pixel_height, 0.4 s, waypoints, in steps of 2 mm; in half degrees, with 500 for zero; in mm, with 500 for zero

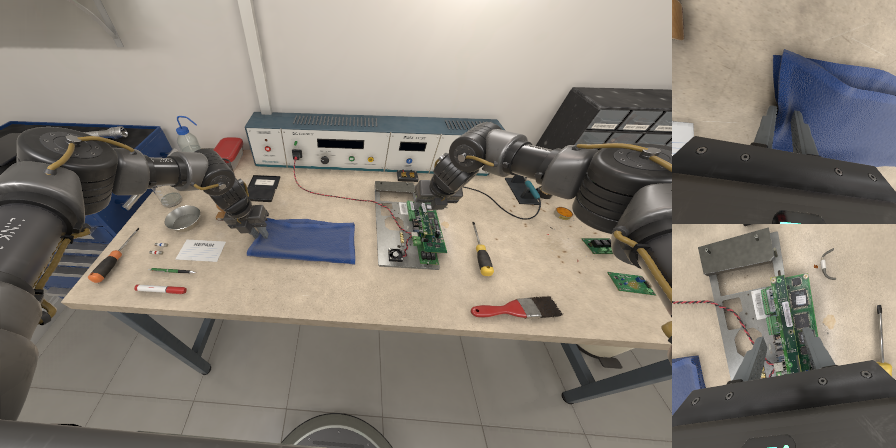R 277 549 579, 1 91 41, 100 0 -4, 51. L -238 630 533, 18 97 14, 98 -17 -8, 22. Camera 1506, 0 74 68, 100 0 0

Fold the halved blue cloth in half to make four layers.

R426204479500500500500 L261234436500500499485
